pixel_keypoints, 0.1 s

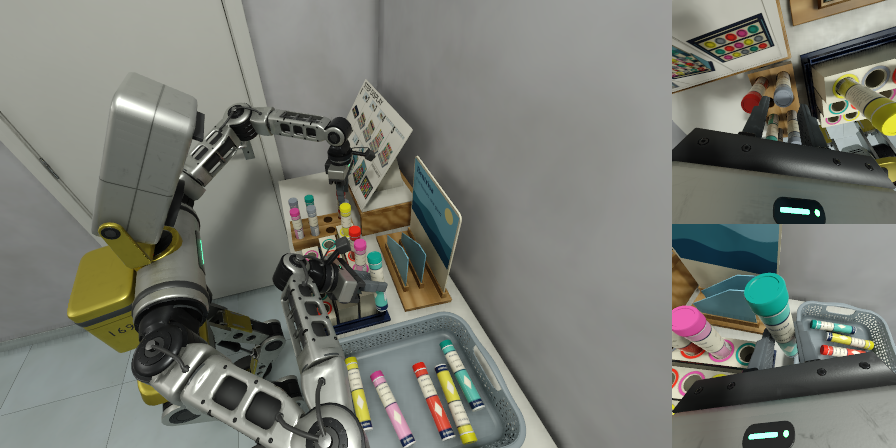R 93 132 677, 86 18 49, 40 36 -84, 28. L 23 -97 939, 8 71 70, -26 69 -67, 40. Base. Camera 791, -8 -71 -70

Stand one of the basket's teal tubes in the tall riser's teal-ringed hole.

R487554529532563499534573537 L503404499504462499508444500
